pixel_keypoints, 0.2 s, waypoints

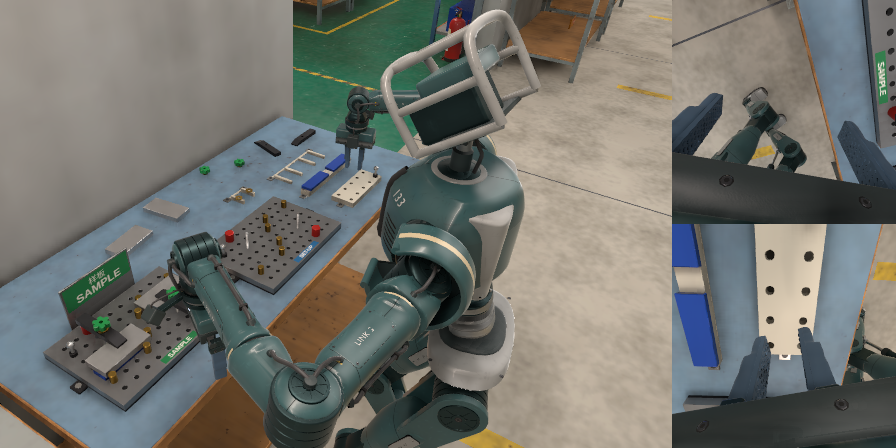R 54 -182 1644, -5 80 59, 96 20 -19, 28. L -222 215 944, -4 80 60, -46 -55 70, 110. Base. Camera 941, 5 -80 -60

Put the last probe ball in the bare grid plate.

R530354522520404521535408521 L367607500363644500385722500 B500500500
